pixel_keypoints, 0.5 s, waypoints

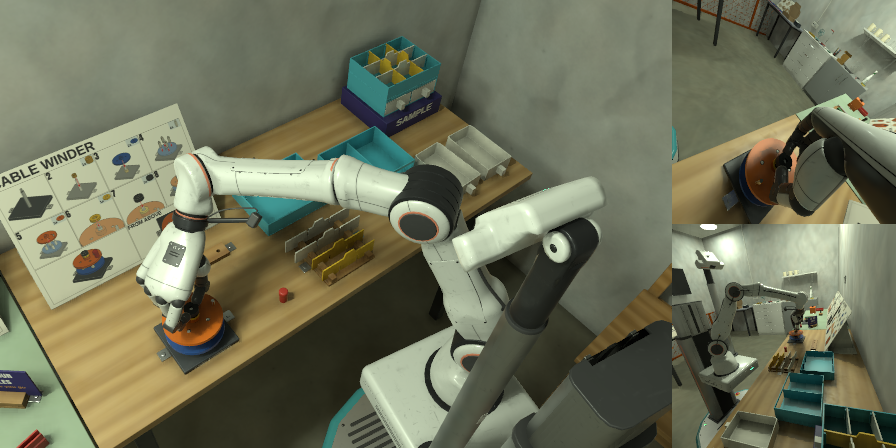R -289 175 1183, -6 64 77, -37 70 -61, 9, tips 24 44 154, 25 86 156, 9 62 92, -14 58 82, -30 58 75. Base. Camera 1913, 7 -64 -77

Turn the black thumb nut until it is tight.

R347578501359625497350632505t502514494i503484492m500502498r499503497l500501498 B500500500
